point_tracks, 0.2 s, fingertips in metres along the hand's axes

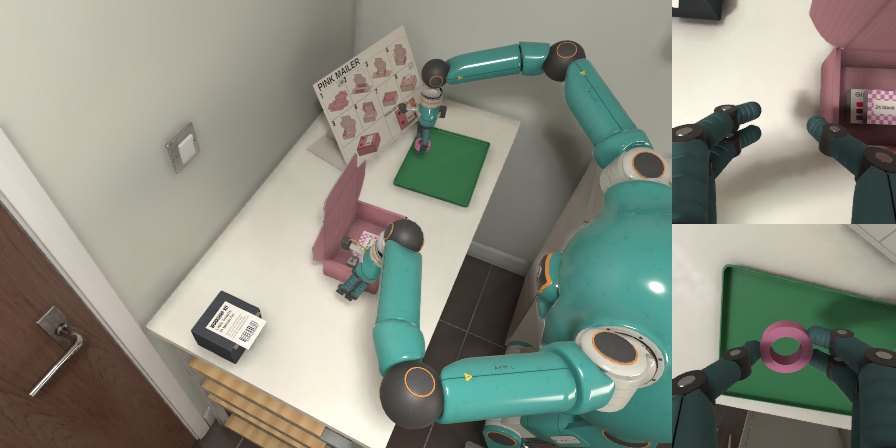R 254 -237 1419, 0 62 78, 14 -78 62, 37, tips 0 -27 145, 12 27 146, -12 27 147. L 35 126 1096, -39 43 82, 43 -70 57, 39, tips 0 29 145, 12 -28 147, -12 -28 147. Base. Camera 1880, 0 -62 -78
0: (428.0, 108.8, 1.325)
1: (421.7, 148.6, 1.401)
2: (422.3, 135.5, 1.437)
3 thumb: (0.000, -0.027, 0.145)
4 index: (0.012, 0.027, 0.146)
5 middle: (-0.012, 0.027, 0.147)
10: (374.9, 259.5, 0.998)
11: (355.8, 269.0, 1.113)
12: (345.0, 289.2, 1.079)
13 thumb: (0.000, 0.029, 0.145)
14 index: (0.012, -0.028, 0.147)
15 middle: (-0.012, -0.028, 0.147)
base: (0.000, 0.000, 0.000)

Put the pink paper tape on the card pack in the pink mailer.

0: (423.1, 115.9, 1.305)
1: (419.5, 154.0, 1.386)
2: (415.2, 144.1, 1.412)
3 thumb: (0.000, -0.017, 0.143)
4 index: (0.012, 0.020, 0.145)
5 middle: (-0.012, 0.019, 0.145)
10: (374.8, 259.6, 0.998)
11: (355.7, 269.0, 1.113)
12: (345.0, 289.2, 1.079)
13 thumb: (0.000, 0.028, 0.145)
